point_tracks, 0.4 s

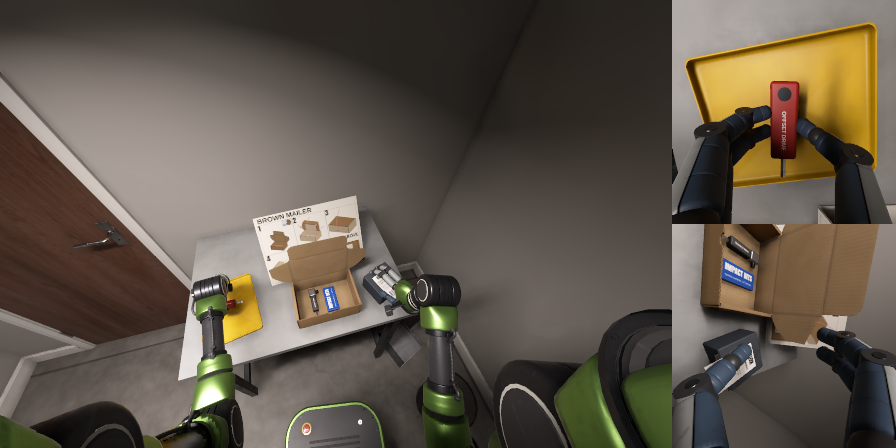R 140 185 762, -51 -13 85, -34 -88 -34, 72, tips 0 -45 146, 12 44 146, -12 44 146. L -422 302 906, -20 71 68, -17 -70 69, 25, tips 0 21 145, 12 -21 146, -12 -20 146. Base. Camera 941, 0 -66 -75
0: (408.7, 296.5, 0.660)
1: (383.5, 293.1, 0.778)
2: (375.3, 269.9, 0.747)
3: (0.000, -0.045, 0.146)
4: (0.012, 0.044, 0.146)
5: (-0.012, 0.044, 0.146)
10: (218.2, 286.6, 0.825)
11: (223.3, 298.1, 0.922)
12: (221.5, 309.3, 0.891)
13: (0.000, 0.021, 0.145)
14: (0.012, -0.021, 0.146)
15: (-0.012, -0.020, 0.146)
base: (0.000, 0.000, 0.000)

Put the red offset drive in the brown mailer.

0: (408.7, 296.6, 0.660)
1: (383.5, 293.3, 0.777)
2: (375.3, 270.0, 0.746)
3: (0.000, -0.046, 0.146)
10: (233.6, 288.0, 0.795)
11: (238.7, 299.5, 0.892)
12: (235.8, 307.4, 0.871)
13: (0.000, 0.006, 0.140)
14: (0.012, -0.008, 0.142)
15: (-0.012, -0.009, 0.142)
